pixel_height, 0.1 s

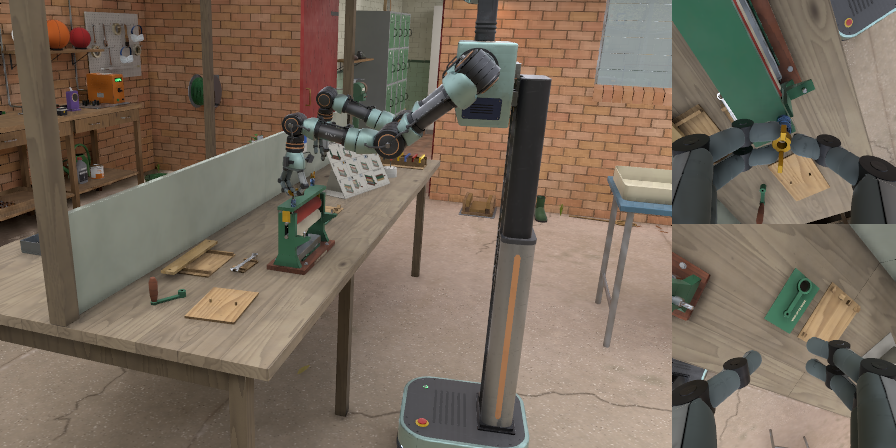R -46 480 2402, -8 97 24, -30 -26 92, 42, tips 0 -30 145, 12 29 146, -12 28 146. L -125 531 1941, -2 100 -2, 69 0 -73, 8, tips 0 14 130, 12 -10 130, -12 -12 131. Base. Camera 800, 1 31 95, 100 -3 0

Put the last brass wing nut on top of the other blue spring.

R320152320500500500501t500500500i500500500m500500500 L293196263500500500492t500497499i500503499m500503498 B500500500
